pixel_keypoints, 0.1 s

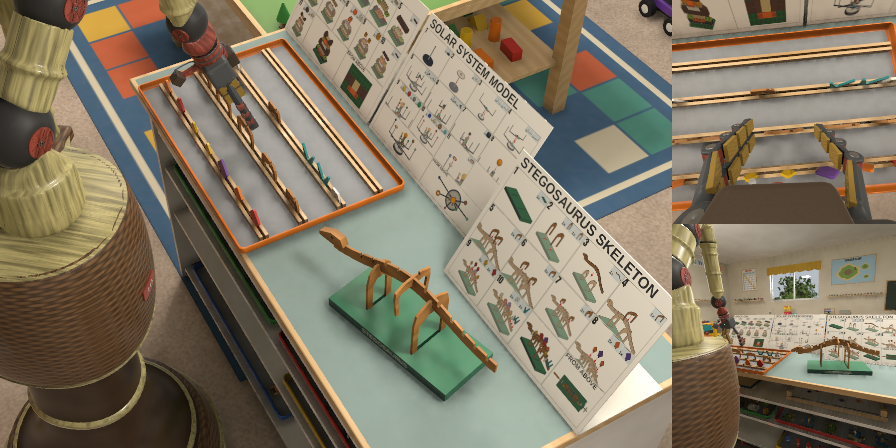R -201 -250 2069, 31 52 79, 43 67 -61, 95. Camera 1466, -1 -67 -74

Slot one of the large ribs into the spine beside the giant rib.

R386280504398309504418357504
